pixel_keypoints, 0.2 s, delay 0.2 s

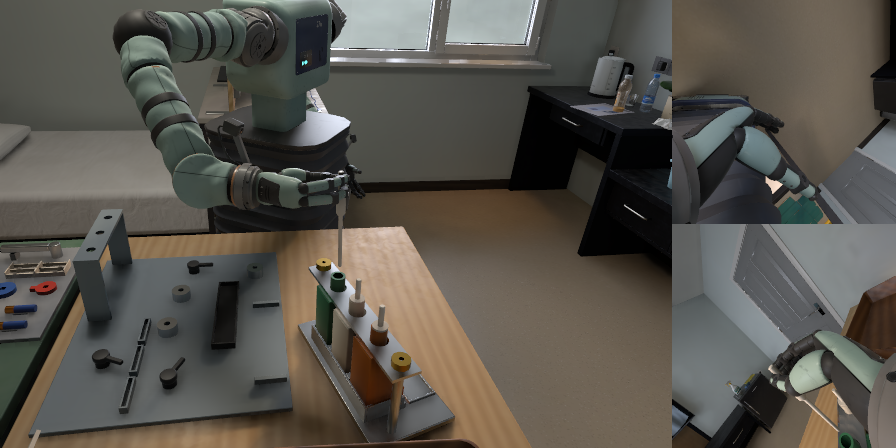R 5 -60 685, 90 -17 39, 42 44 -79, 4, tips 13 31 104, 20 47 105, 5 48 104. L 84 -137 1647, 52 51 -69, -13 -75 -65, 81, tips 13 10 103, 18 -89 104, 3 -90 105. Base. Camera 1469, 4 -88 -47

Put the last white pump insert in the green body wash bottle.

R422467511499445507505453513t501508497i499496499m500496498 L505416500522421500525456500 B500500500
